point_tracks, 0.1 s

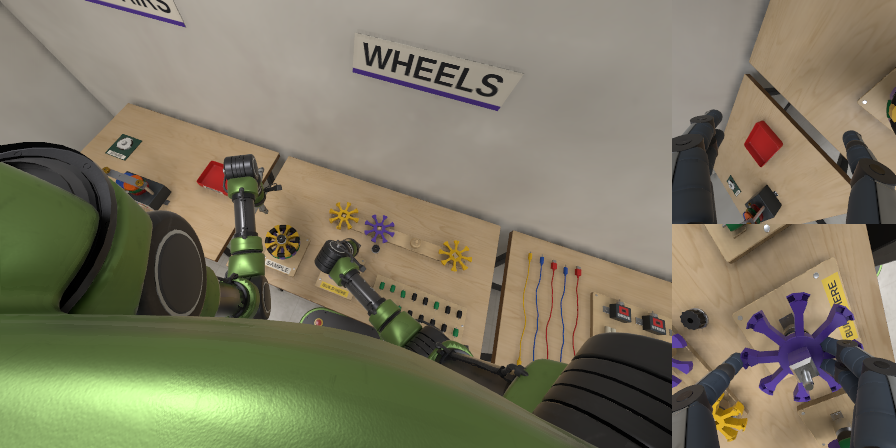R 35 137 971, 0 40 91, -69 66 -29, 80, tips 0 -52 146, 12 45 146, -12 45 147. L -264 -118 945, -8 -17 98, 12 98 18, 126, tips 0 75 145, 12 -74 147, -12 -74 147. Base. Camera 1033, 0 -40 -91
0: (345.7, 250.2, 0.862)
1: (353.6, 251.0, 0.986)
2: (335.0, 270.0, 0.957)
3: (0.000, -0.052, 0.146)
4: (0.012, 0.045, 0.146)
5: (-0.012, 0.045, 0.147)
10: (253.8, 192.0, 0.827)
11: (264.6, 210.1, 0.958)
12: (257.6, 169.3, 0.931)
13: (0.000, 0.075, 0.145)
14: (0.012, -0.074, 0.147)
15: (-0.012, -0.074, 0.147)
base: (0.000, 0.000, 0.000)

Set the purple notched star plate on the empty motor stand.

0: (345.9, 250.5, 0.864)
1: (352.4, 252.5, 0.986)
2: (336.6, 268.8, 0.961)
3: (0.000, -0.038, 0.145)
4: (0.012, 0.034, 0.147)
5: (-0.012, 0.034, 0.146)
10: (253.7, 192.0, 0.827)
11: (264.6, 210.1, 0.958)
12: (257.5, 169.3, 0.931)
